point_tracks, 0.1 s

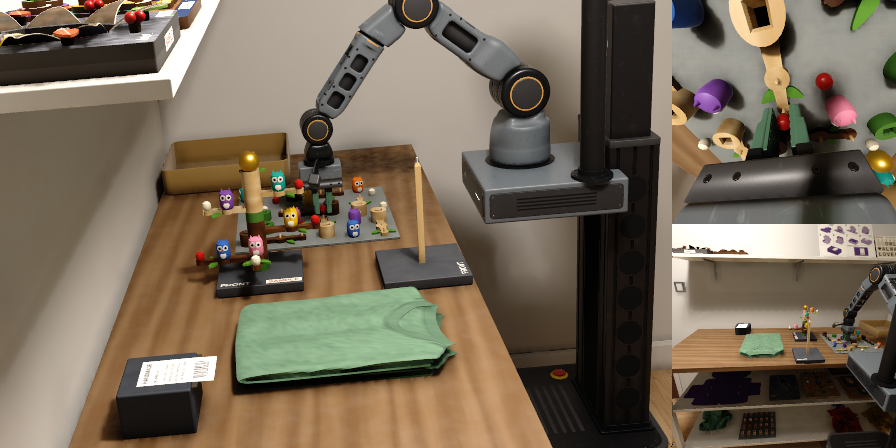R -30 -40 2236, 7 94 34, -99 10 -6, 16. Base. Camera 1594, -8 -94 -34
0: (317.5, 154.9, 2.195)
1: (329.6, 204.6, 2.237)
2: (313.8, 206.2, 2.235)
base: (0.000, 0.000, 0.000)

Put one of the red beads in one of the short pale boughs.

0: (317.9, 158.8, 2.198)
1: (328.4, 208.5, 2.240)
2: (315.7, 209.8, 2.238)
